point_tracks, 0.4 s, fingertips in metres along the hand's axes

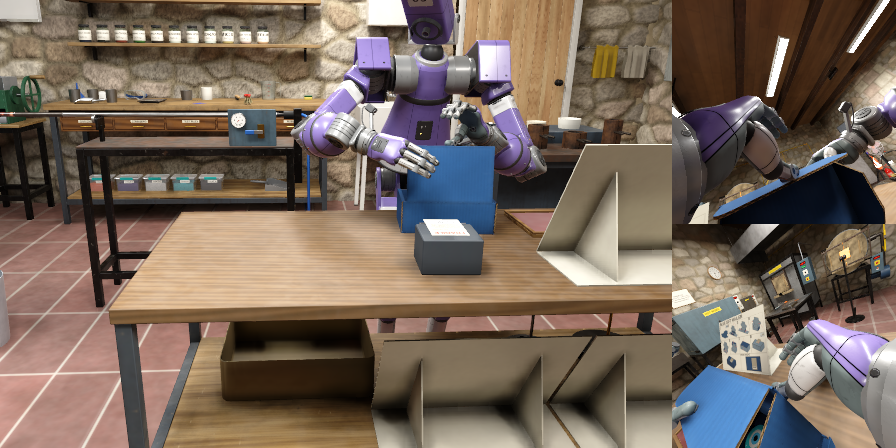R 214 -140 1288, 87 44 24, 20 12 -97, 39, tips 15 21 124, 21 75 125, 4 74 125, -13 75 122. L 275 -234 1365, -65 44 -62, 15 88 46, 55, tips 14 -12 124, 21 -82 125, 4 -82 125, -13 -82 121. Base. Camera 416, 1 -96 -29
0: (383.2, 138.4, 1.259)
1: (422.4, 162.7, 1.316)
2: (431.6, 163.1, 1.259)
3 thumb: (0.015, 0.021, 0.124)
4 index: (0.021, 0.075, 0.125)
5 middle: (0.004, 0.074, 0.125)
6 ring: (-0.013, 0.075, 0.122)
10: (471.0, 112.8, 1.439)
11: (447.5, 142.4, 1.382)
12: (445.7, 113.2, 1.348)
13 thumb: (0.014, -0.012, 0.124)
14 index: (0.021, -0.082, 0.125)
15 middle: (0.004, -0.082, 0.125)
16 ring: (-0.013, -0.082, 0.121)
base: (0.000, 0.000, 0.000)

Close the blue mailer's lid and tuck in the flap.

0: (383.4, 137.3, 1.274)
1: (422.1, 162.4, 1.330)
2: (431.5, 161.9, 1.270)
3 thumb: (0.016, 0.018, 0.125)
10: (469.6, 114.8, 1.447)
11: (446.7, 146.3, 1.393)
12: (444.1, 116.9, 1.356)
13 thumb: (0.013, -0.010, 0.124)
16 ring: (-0.012, -0.082, 0.121)
